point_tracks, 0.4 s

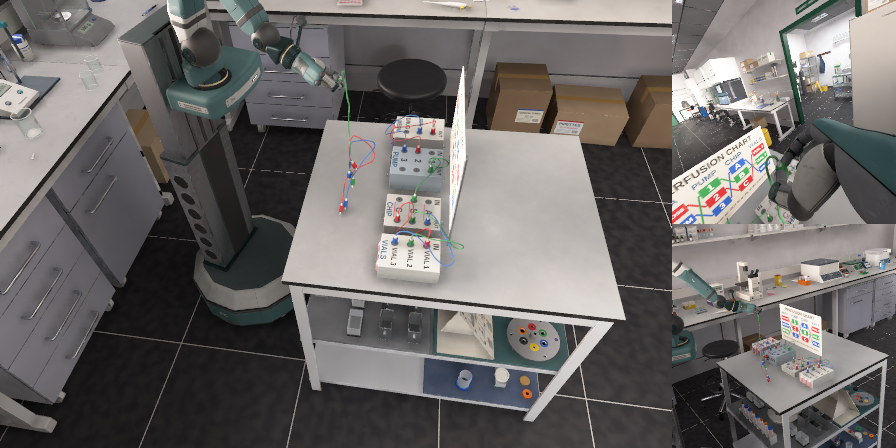R 18 -378 1272, 84 22 49, 20 72 -67, 2, tips 17 34 107, 18 56 108, 6 45 63. Base. Camera 1173, -5 -65 -76
0: (302.5, 65.4, 1.213)
1: (340.7, 80.6, 1.279)
2: (342.4, 84.8, 1.264)
3: (0.017, 0.034, 0.107)
4: (0.018, 0.056, 0.108)
5: (0.006, 0.045, 0.063)
base: (0.000, 0.000, 0.000)

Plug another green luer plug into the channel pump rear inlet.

0: (303.8, 48.6, 1.178)
1: (343.0, 65.0, 1.244)
2: (344.6, 68.9, 1.231)
3: (0.019, 0.050, 0.097)
4: (0.022, 0.039, 0.097)
